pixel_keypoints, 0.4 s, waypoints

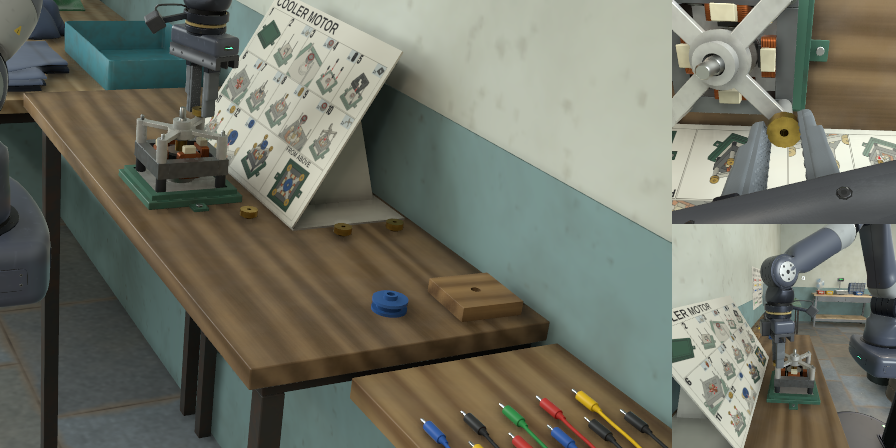R -213 -185 1760, -10 92 37, -72 -33 61, 25. Camera 1442, 10 -92 -37

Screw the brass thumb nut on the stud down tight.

R369213500365327503364322498
